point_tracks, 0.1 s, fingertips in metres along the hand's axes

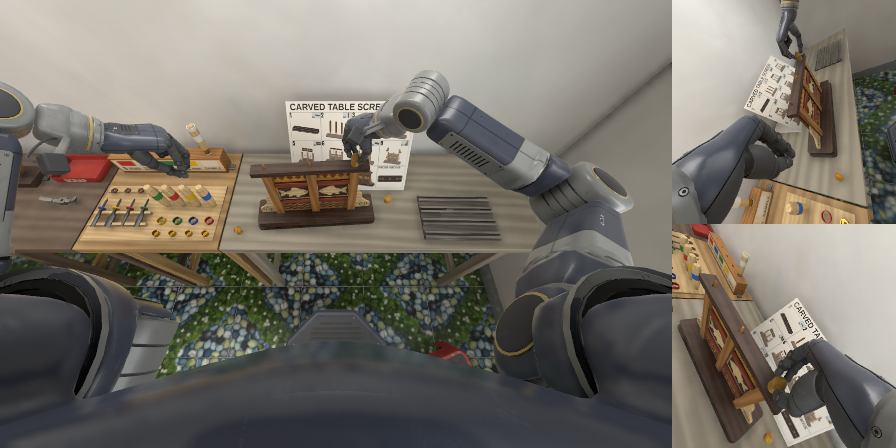R 51 -176 576, -3 45 89, -56 -75 36, 17, tips 13 30 124, 24 61 126, 5 62 125, -10 42 56, -22 41 51. L -359 -119 514, 7 43 90, -83 53 -18, 0, tips 15 -44 124, 24 -52 126, 6 -53 125, -10 -41 61, -21 -41 55. Base. Head 0 62. Camera 707, 0 -47 -88
0: (361.3, 113.0, 0.469)
1: (359.2, 159.1, 0.570)
2: (350.7, 150.0, 0.583)
3 thumb: (0.013, 0.030, 0.124)
4 index: (0.024, 0.061, 0.126)
5 middle: (0.005, 0.062, 0.125)
6 ring: (-0.010, 0.042, 0.056)
7 little: (-0.022, 0.041, 0.051)
10: (132.1, 128.9, 0.406)
11: (174.4, 173.1, 0.512)
12: (182.8, 168.9, 0.516)
13 thumb: (0.015, -0.044, 0.124)
14 index: (0.024, -0.052, 0.126)
15 middle: (0.006, -0.053, 0.125)
16 ring: (-0.010, -0.041, 0.061)
17 little: (-0.021, -0.041, 0.055)
base: (0.000, 0.000, 0.000)
head: (0.000, 1.083)

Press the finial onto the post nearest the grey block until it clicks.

0: (361.3, 114.2, 0.472)
1: (360.0, 160.7, 0.571)
2: (350.1, 150.1, 0.587)
3 thumb: (0.013, 0.027, 0.124)
4 index: (0.024, 0.065, 0.126)
5 middle: (0.005, 0.066, 0.125)
10: (132.2, 128.9, 0.406)
11: (174.5, 173.1, 0.513)
12: (183.0, 168.8, 0.516)
13 thumb: (0.016, -0.048, 0.123)
14 index: (0.023, -0.049, 0.125)
15 middle: (0.006, -0.052, 0.124)
